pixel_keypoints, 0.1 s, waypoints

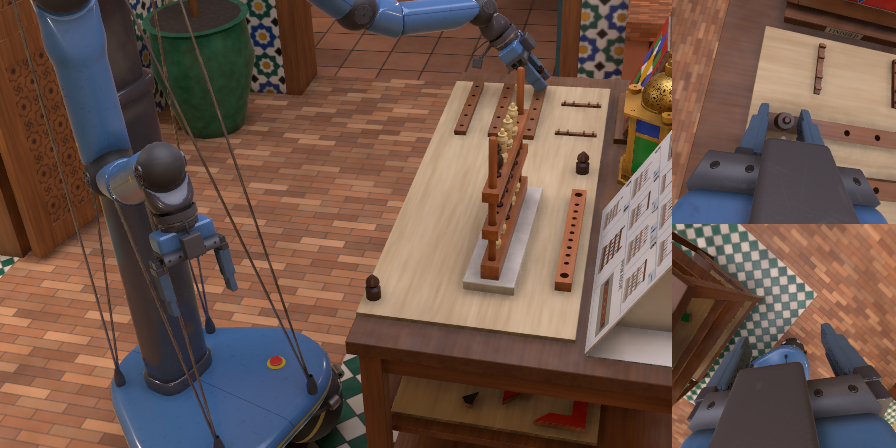R -217 115 1524, 24 92 32, -84 36 -41, 94. L 485 -338 2226, 68 69 24, -29 55 -78, 39. Base. Camera 1890, -8 -83 -55

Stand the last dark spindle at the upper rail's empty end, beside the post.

R344503500397584500334625500 L671229500702288507703282493 B500500500
